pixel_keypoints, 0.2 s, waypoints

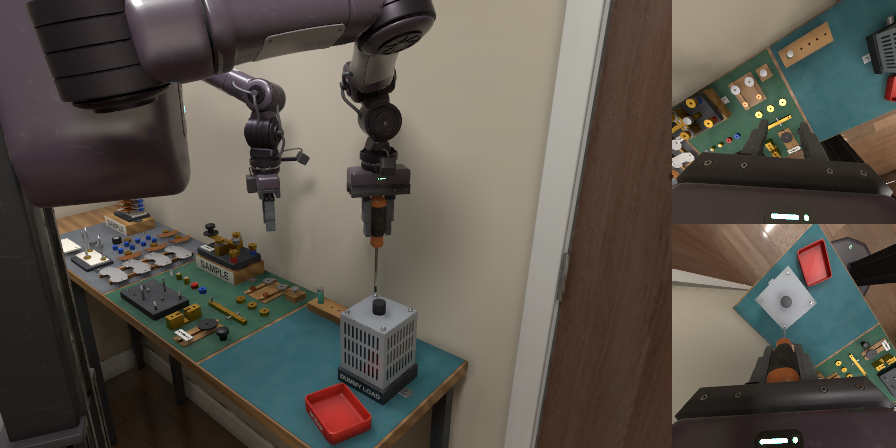R 80 9 943, 1 93 36, -98 8 -17, 29. L -156 -5 1141, 1 94 35, 24 34 -91, 44. Base. Camera 647, -1 -93 -36

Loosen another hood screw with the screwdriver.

R541415499545506492535505506 L430421500 B500500500
